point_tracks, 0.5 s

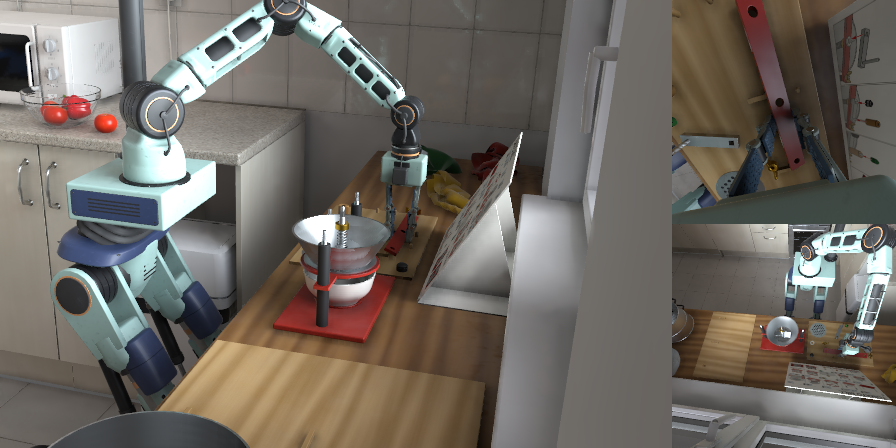R 149 17 1806, -3 94 35, 96 13 -26, 30. Base. Camera 663, 3 -94 -34
0: (402.2, 180.9, 1.764)
1: (388.5, 228.8, 1.812)
2: (409.6, 231.7, 1.800)
base: (0.000, 0.000, 0.000)

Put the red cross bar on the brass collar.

0: (401.6, 172.3, 1.753)
1: (390.3, 221.1, 1.800)
2: (407.8, 223.4, 1.788)
